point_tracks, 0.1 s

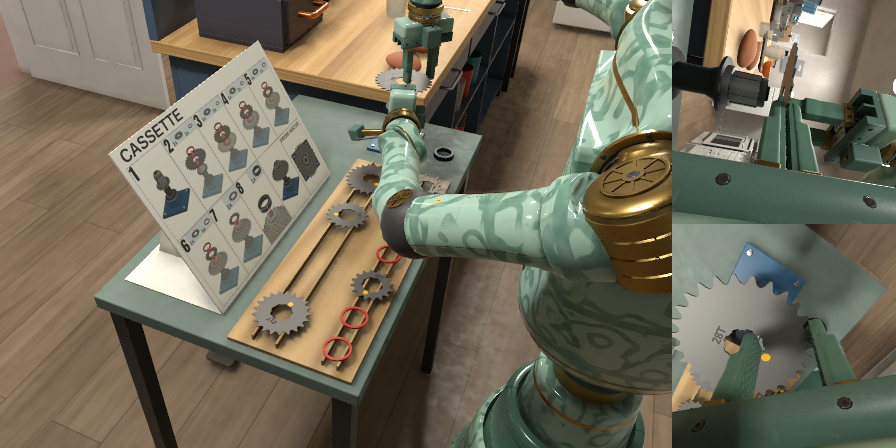R 172 -310 1263, 0 77 64, 93 -24 29, 43. L 129 -265 1219, 6 -64 77, 2 -77 -64, 1. Base. Camera 734, 1 -77 -64
0: (423.4, 17.1, 1.185)
1: (404.2, 76.5, 1.253)
2: (431.2, 71.3, 1.272)
10: (400.1, 121.8, 1.127)
11: (399.5, 86.5, 1.212)
12: (398.6, 96.0, 1.226)
base: (0.000, 0.000, 0.000)

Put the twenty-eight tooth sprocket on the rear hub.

0: (423.4, 16.9, 1.185)
1: (401.0, 76.9, 1.251)
2: (434.4, 70.5, 1.273)
10: (400.4, 121.7, 1.127)
11: (399.7, 86.7, 1.213)
12: (398.8, 95.7, 1.226)
